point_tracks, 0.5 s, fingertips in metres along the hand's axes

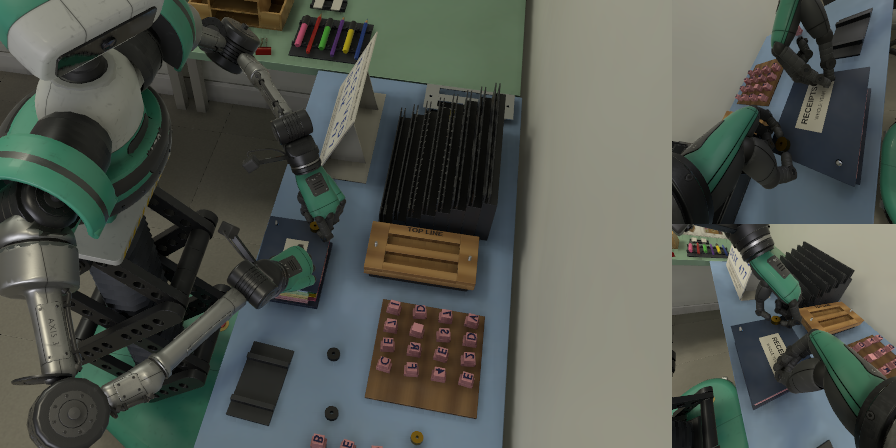R -103 89 1329, -24 28 93, 81 -46 35, 0, tips 15 41 124, 23 50 125, 6 48 123, -10 41 61, -22 40 55. L -39 12 1409, 0 61 79, -54 -67 51, 14, tips 17 -26 106, 18 -66 107, 7 -43 66, -10 -41 59, -22 -41 54. Base. Camera 1184, 0 -61 -79
0: (292.7, 255.1, 1.217)
1: (276.5, 272.6, 1.325)
2: (285.4, 267.5, 1.332)
3 thumb: (0.015, 0.041, 0.124)
4 index: (0.023, 0.050, 0.125)
5 middle: (0.006, 0.048, 0.123)
6 ring: (-0.010, 0.041, 0.061)
7 little: (-0.022, 0.040, 0.055)
10: (314.4, 190.6, 1.314)
11: (311.4, 223.6, 1.417)
12: (320.2, 234.8, 1.400)
13 thumb: (0.017, -0.026, 0.106)
14 index: (0.018, -0.066, 0.107)
15 middle: (0.007, -0.043, 0.066)
16 ring: (-0.010, -0.041, 0.059)
17 little: (-0.022, -0.041, 0.054)
base: (0.000, 0.000, 0.000)

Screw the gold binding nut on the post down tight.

0: (292.6, 258.3, 1.221)
1: (275.9, 275.7, 1.329)
2: (284.9, 270.5, 1.336)
3 thumb: (0.016, 0.045, 0.123)
4 index: (0.023, 0.049, 0.125)
5 middle: (0.006, 0.049, 0.124)
6 ring: (-0.010, 0.041, 0.062)
7 little: (-0.021, 0.040, 0.055)
10: (313.6, 189.8, 1.313)
11: (308.8, 228.6, 1.408)
12: (322.1, 227.9, 1.409)
13 thumb: (0.017, -0.031, 0.106)
14 index: (0.018, -0.062, 0.107)
15 middle: (0.006, -0.043, 0.075)
16 ring: (-0.010, -0.040, 0.066)
17 little: (-0.021, -0.039, 0.060)
